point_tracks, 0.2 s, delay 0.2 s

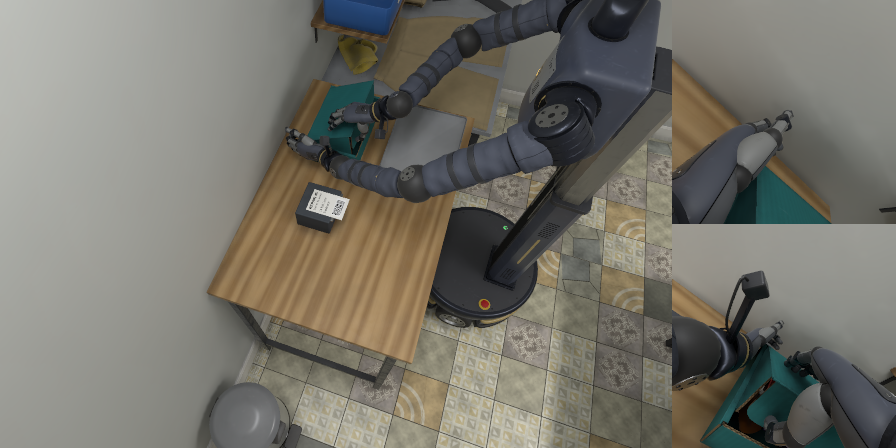R 37 -285 1377, -20 39 90, -92 -39 -4, 77, tips 18 13 121, 21 105 124, 4 105 125, -12 105 122, -28 103 103. L -97 -317 1437, -5 -82 56, 95 -21 -22, 0, tips 64 -96 80, 23 -81 105, 5 -84 111, -13 -79 106, -31 -69 91. Base. Camera 1217, -1 -46 -89
0: (356.0, 109.4, 1.269)
1: (360.8, 139.0, 1.379)
2: (332.7, 126.9, 1.375)
3: (0.018, 0.013, 0.121)
4: (0.021, 0.105, 0.124)
5: (0.004, 0.105, 0.125)
6: (-0.012, 0.105, 0.122)
7: (-0.028, 0.103, 0.103)
10: (306.2, 153.8, 1.369)
11: (308.6, 126.4, 1.435)
12: (302.9, 128.0, 1.439)
13: (0.064, -0.096, 0.080)
14: (0.023, -0.081, 0.105)
15: (0.005, -0.084, 0.111)
16: (-0.013, -0.079, 0.106)
17: (-0.031, -0.069, 0.091)
base: (0.000, 0.000, 0.000)

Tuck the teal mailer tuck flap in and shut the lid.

0: (353.5, 109.4, 1.273)
1: (358.9, 138.8, 1.382)
2: (331.8, 127.6, 1.380)
3: (0.018, 0.015, 0.121)
4: (0.021, 0.103, 0.125)
5: (0.004, 0.103, 0.125)
6: (-0.012, 0.104, 0.122)
10: (306.2, 153.9, 1.370)
11: (308.4, 126.5, 1.436)
12: (302.8, 128.1, 1.440)
13: (0.064, -0.095, 0.080)
14: (0.023, -0.080, 0.105)
16: (-0.013, -0.079, 0.107)
17: (-0.032, -0.067, 0.090)
